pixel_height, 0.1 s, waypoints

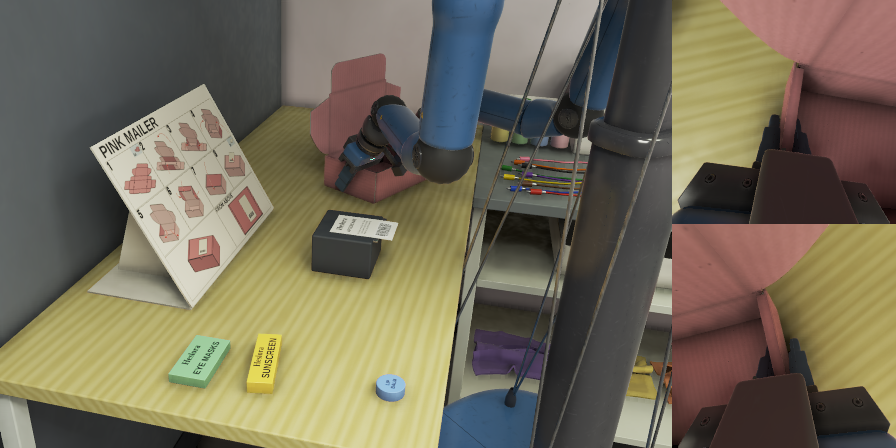R 189 592 1639, -36 86 37, 71 0 70, 16. L 41 593 1467, -38 86 34, 66 0 75, 14. Base. Camera 617, 1 43 90, 100 -3 0

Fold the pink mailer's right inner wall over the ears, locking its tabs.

R401159023501501502491 L344182024501502501495 B499500500
